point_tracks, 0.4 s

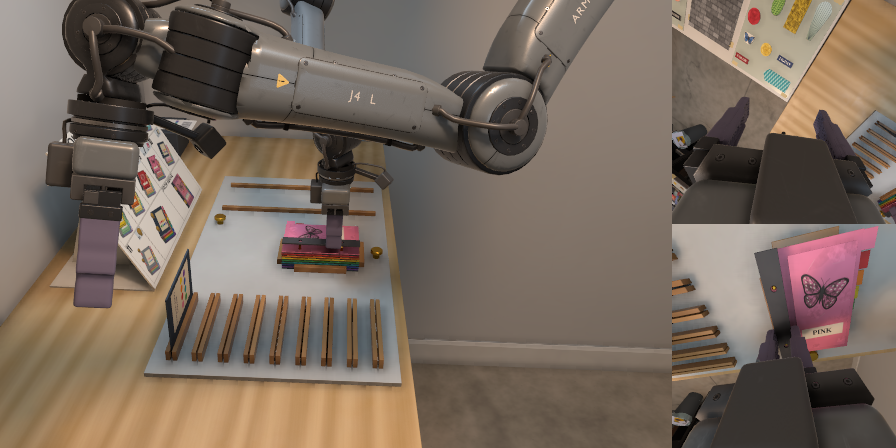R -4 26 1205, -4 88 48, 2 -48 88, 21. L -212 47 564, -14 98 13, -31 -17 93, 94. Base. Camera 1496, 4 -88 -48
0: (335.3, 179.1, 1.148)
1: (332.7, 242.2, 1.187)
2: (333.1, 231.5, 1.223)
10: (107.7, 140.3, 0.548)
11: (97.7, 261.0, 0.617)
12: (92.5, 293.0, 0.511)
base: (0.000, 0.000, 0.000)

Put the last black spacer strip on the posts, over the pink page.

0: (335.0, 184.0, 1.153)
1: (332.6, 243.8, 1.202)
2: (332.7, 238.5, 1.219)
10: (107.9, 140.4, 0.548)
11: (97.7, 261.1, 0.617)
12: (92.6, 293.1, 0.511)
